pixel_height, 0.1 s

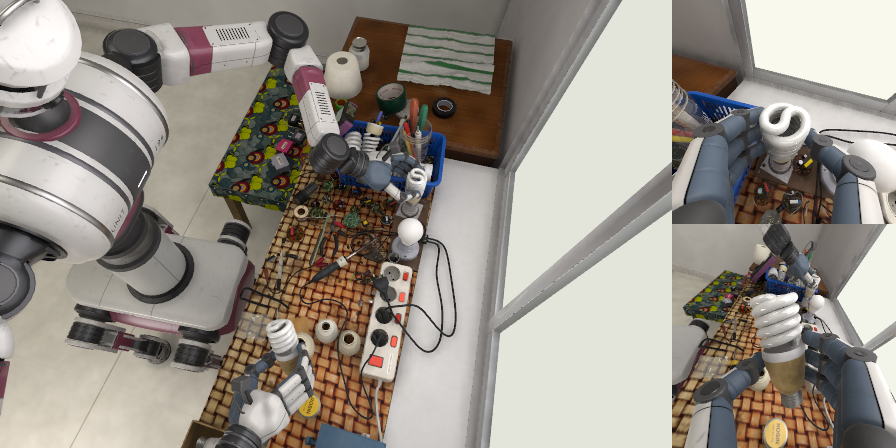R -104 735 134, 34 41 85, 92 -34 -20, 39, tips 0 -28 145, 23 29 147, 0 29 146, -23 26 146. L 170 807 556, 87 50 0, 0 0 -100, 43, tips 0 30 145, 23 -27 147, 0 -30 146, -23 -28 147. Camera 947, -2 88 48, 100 2 0

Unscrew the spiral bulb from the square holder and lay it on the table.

R287357213500500500485t500509498i500494499m500494499r500497499 L413181146500500500485t500488497i500507498m500507499r500506499
